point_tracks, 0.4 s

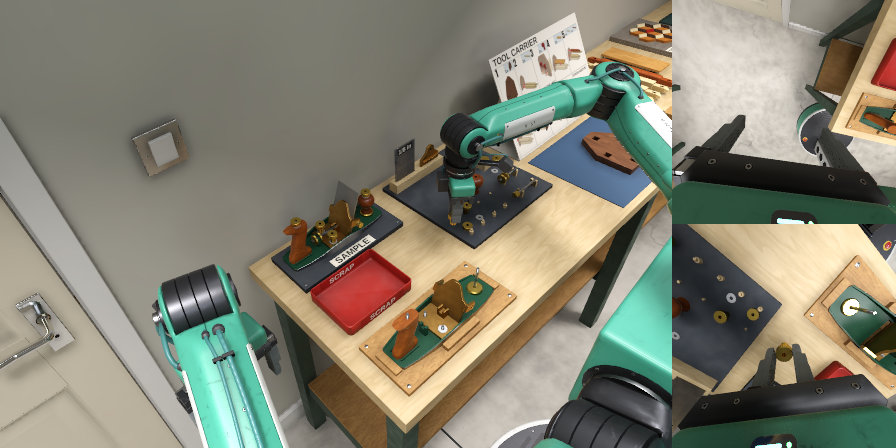R 270 -25 1119, 8 72 69, 0 69 -72, 25. L -134 238 690, 9 72 69, 72 -52 46, 110. Base. Camera 894, -9 -72 -69
0: (458.5, 169.9, 1.036)
1: (452.1, 205.3, 1.135)
2: (455.5, 218.5, 1.103)
10: (218.2, 345.5, 0.608)
11: (275.3, 362.3, 0.720)
12: (200.7, 425.8, 0.660)
base: (0.000, 0.000, 0.000)

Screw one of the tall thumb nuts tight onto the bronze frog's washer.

0: (456.5, 190.7, 0.952)
1: (449.8, 231.1, 1.042)
2: (453.4, 237.5, 1.028)
10: (218.5, 345.3, 0.608)
11: (275.5, 362.2, 0.721)
12: (200.9, 425.5, 0.661)
